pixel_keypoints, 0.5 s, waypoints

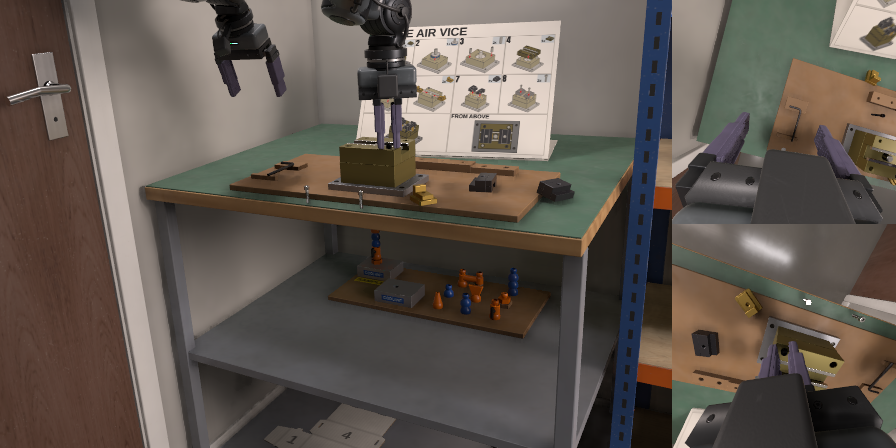R 90 -143 1139, 6 95 32, -100 4 5, 16. L -155 -266 1309, 21 76 62, 91 8 -41, 94. Base. Camera 341, -6 -95 -32

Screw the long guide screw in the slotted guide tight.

R549267500557370514546377488 L402211500 B500500500
